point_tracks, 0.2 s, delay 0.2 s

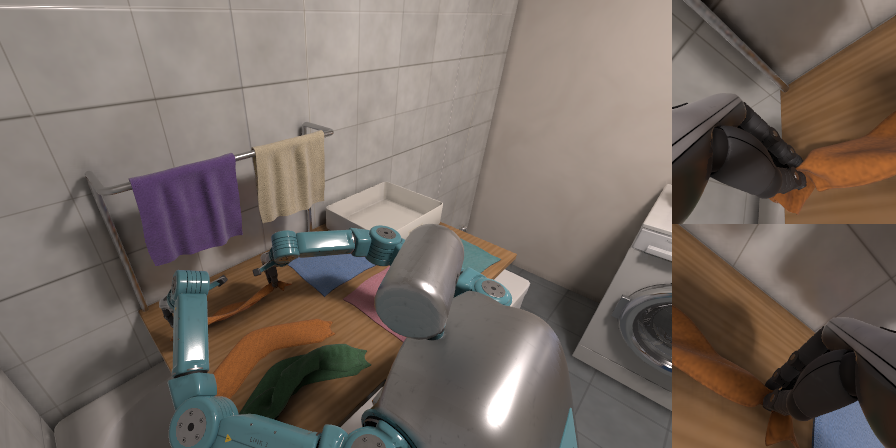R -197 178 1040, 0 84 54, -51 -46 73, 0, tips 15 35 125, 21 49 125, 4 50 124. L -413 269 894, -2 85 52, 89 25 -38, 1, tips 15 -33 126, 21 -49 125, 4 -49 127. Base. Camera 762, -1 -86 -51
0: (267.4, 249.3, 0.975)
1: (272.9, 281.9, 1.033)
2: (270.6, 278.1, 1.047)
3: (0.015, 0.035, 0.125)
4: (0.021, 0.049, 0.125)
5: (0.004, 0.050, 0.124)
10: (170.4, 289.8, 0.831)
11: (184.1, 324.6, 0.890)
12: (178.5, 321.7, 0.898)
13: (0.015, -0.033, 0.126)
14: (0.021, -0.049, 0.125)
15: (0.004, -0.049, 0.127)
base: (0.000, 0.000, 0.000)

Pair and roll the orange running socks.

0: (273.5, 252.4, 0.948)
1: (279.0, 285.8, 1.005)
2: (276.4, 281.9, 1.019)
3: (0.017, 0.051, 0.120)
4: (0.020, 0.041, 0.122)
5: (0.004, 0.047, 0.123)
10: (174.4, 294.6, 0.805)
11: (188.3, 330.1, 0.864)
12: (182.8, 327.3, 0.872)
13: (0.016, -0.050, 0.120)
14: (0.020, -0.042, 0.122)
15: (0.005, -0.043, 0.123)
